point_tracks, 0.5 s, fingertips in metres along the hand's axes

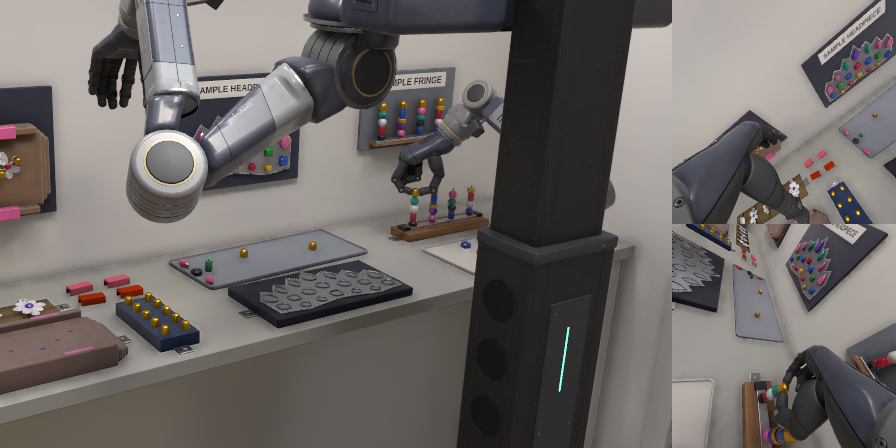R 159 -56 1901, -11 95 31, -99 -9 -7, 4, tips 18 33 106, 18 59 107, 7 45 63, -10 42 56, -22 41 51. L -300 -174 1392, -5 95 31, 57 28 -77, 96, tips 15 12 123, 21 -106 124, 4 -106 125, -13 -107 122, -28 -104 102. Base. Camera 1434, 6 -95 -31
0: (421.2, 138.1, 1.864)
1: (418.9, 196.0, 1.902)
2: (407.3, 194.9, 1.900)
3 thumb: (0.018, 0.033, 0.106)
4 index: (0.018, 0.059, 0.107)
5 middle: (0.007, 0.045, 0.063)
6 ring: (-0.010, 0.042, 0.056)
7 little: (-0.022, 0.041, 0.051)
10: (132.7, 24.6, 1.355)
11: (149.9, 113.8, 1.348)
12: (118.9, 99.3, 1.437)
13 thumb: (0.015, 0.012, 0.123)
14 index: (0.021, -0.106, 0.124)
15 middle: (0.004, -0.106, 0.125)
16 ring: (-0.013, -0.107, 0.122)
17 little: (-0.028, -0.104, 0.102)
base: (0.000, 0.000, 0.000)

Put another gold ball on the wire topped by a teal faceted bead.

0: (421.7, 139.2, 1.857)
1: (417.6, 197.7, 1.892)
2: (411.6, 194.4, 1.907)
3 thumb: (0.018, 0.036, 0.105)
4 index: (0.019, 0.054, 0.105)
6 ring: (-0.010, 0.043, 0.057)
10: (132.4, 24.7, 1.355)
11: (149.6, 114.0, 1.347)
12: (118.5, 99.4, 1.437)
